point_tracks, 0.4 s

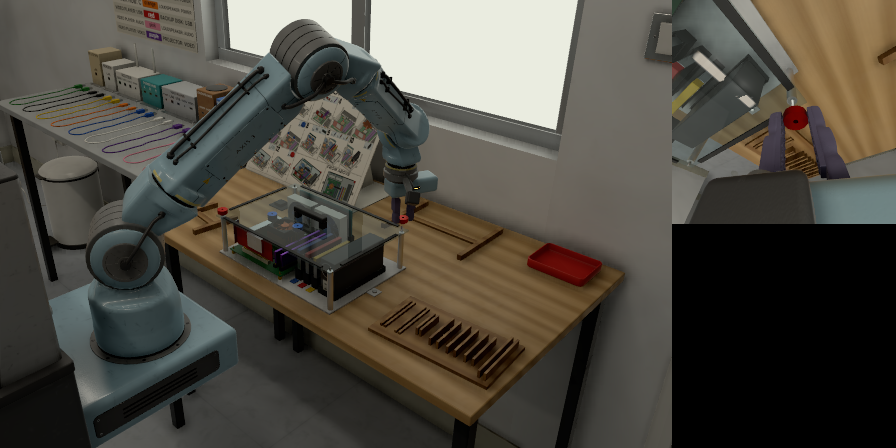R 130 -16 1352, 0 89 47, 93 -17 34, 21. Base. Camera 742, 0 -89 -46
0: (400.3, 161.9, 1.296)
1: (388.5, 217.1, 1.345)
2: (406.2, 213.8, 1.359)
base: (0.000, 0.000, 0.000)

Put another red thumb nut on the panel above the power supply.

0: (400.5, 166.0, 1.296)
1: (393.4, 220.2, 1.348)
2: (401.5, 218.1, 1.357)
